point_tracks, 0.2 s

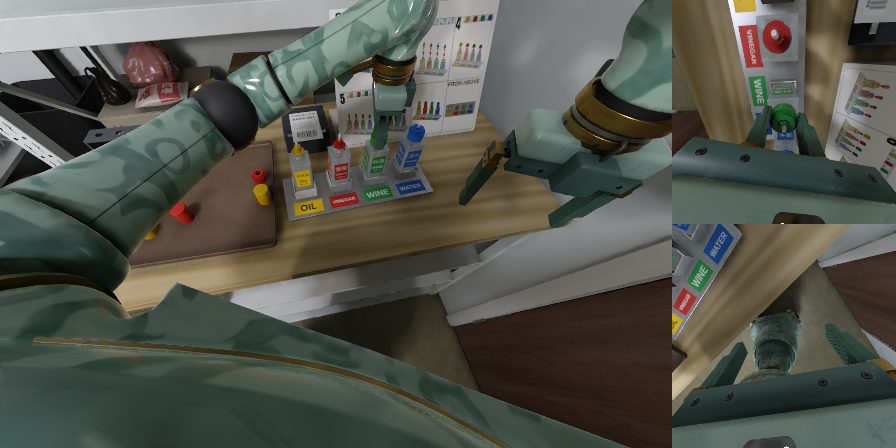R 244 -25 311, 0 51 86, 95 27 -16, 110. L 92 -188 482, 0 50 87, 5 -86 50, 34. Base. Head 18 60. Camera 458, 0 -50 -87
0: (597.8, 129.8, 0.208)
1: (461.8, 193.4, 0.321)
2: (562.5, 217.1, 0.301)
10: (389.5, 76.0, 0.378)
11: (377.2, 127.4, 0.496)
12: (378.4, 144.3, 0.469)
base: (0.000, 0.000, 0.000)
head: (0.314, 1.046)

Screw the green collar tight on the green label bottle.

0: (598.0, 129.9, 0.208)
1: (462.0, 193.4, 0.321)
2: (562.7, 217.1, 0.301)
10: (389.2, 75.9, 0.379)
11: (377.5, 129.1, 0.493)
12: (378.4, 142.8, 0.471)
